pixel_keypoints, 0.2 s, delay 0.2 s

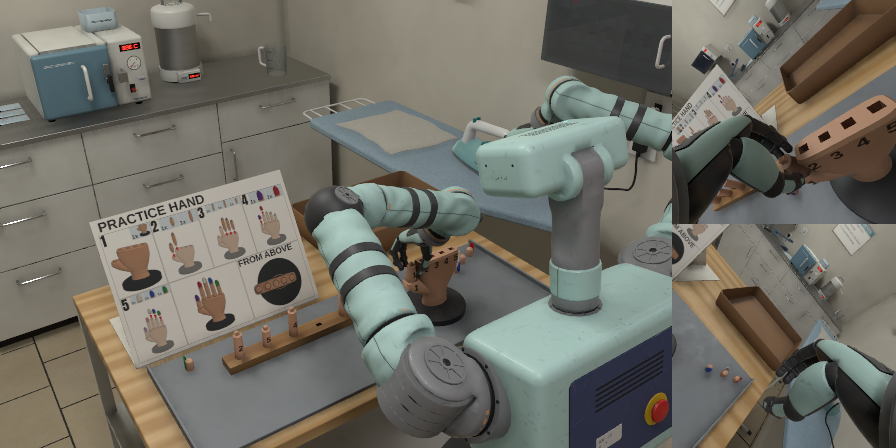R 388 -121 1437, 3 87 49, -61 -37 70, 28, tips 13 19 104, 18 60 105, 3 60 105. L 156 88 1356, 2 85 53, 75 34 -57, 27, tips 12 -20 104, 18 -60 105, 3 -60 105. Base. Camera 881, -3 -87 -49

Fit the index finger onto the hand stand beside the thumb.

R683336500687421498667409502t500500500i500500500m500501500 L562464476571549475549534479t500500500i500500500m500500500 B500500500
